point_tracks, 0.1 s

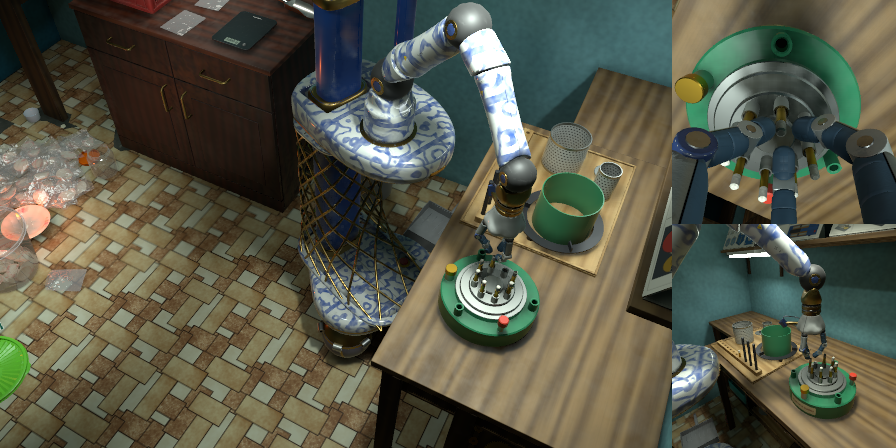R 380 63 1481, 2 65 76, 94 25 -24, 16, tips 0 -16 146, 14 8 146, -14 8 146. Base. Camera 1340, 0 -65 -76
0: (505.1, 215.8, 1.391)
1: (488.0, 247.5, 1.486)
2: (503.3, 251.4, 1.477)
3: (0.000, -0.016, 0.146)
4: (0.014, 0.008, 0.146)
5: (-0.014, 0.008, 0.146)
base: (0.000, 0.000, 0.000)

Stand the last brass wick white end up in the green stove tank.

0: (511.3, 197.5, 1.396)
1: (493.3, 230.1, 1.491)
2: (509.6, 234.1, 1.482)
3: (0.000, -0.017, 0.146)
4: (0.015, 0.008, 0.147)
5: (-0.015, 0.008, 0.146)
